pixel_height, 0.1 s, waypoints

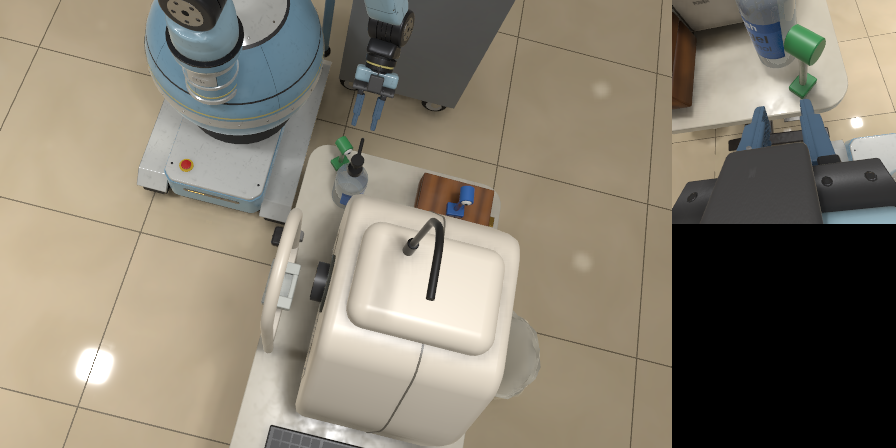R 187 1270 669, -19 65 -74, -97 -3 22, 34. Camera 1355, 9 95 31, 100 -9 0

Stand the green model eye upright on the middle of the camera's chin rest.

R353117074497499498500
